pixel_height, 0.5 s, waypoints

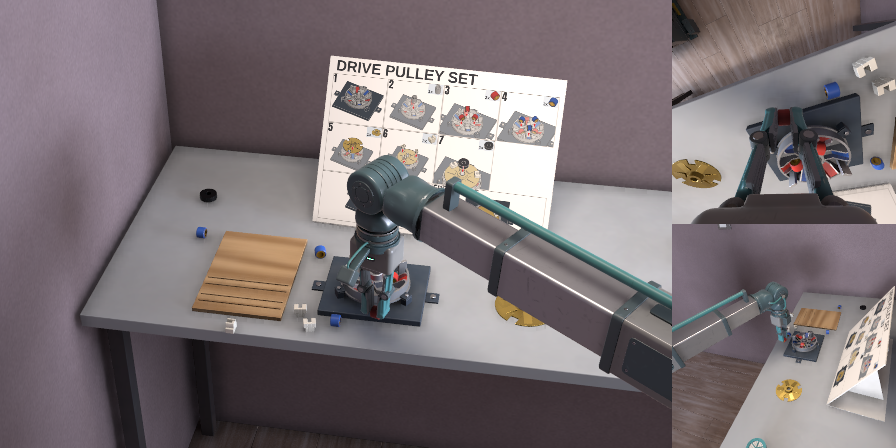R 58 1130 1369, 0 100 0, -89 0 46, 14. Base. Camera 1185, 0 58 82, 100 0 0

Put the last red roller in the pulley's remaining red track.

R371243105500426500486 B500500500
